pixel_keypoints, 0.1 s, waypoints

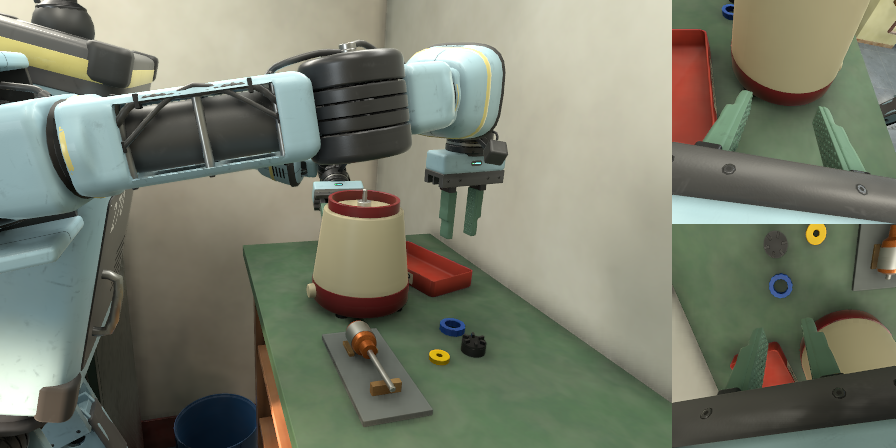R 190 7 739, -2 95 30, -92 10 -38, 34. L 19 5 1002, 15 71 -68, -98 3 -17, 60. Base. Camera 399, 3 -95 -30

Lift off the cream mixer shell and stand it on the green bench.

R619367503625481501596485503 L500447500489503499526501500 B500500500
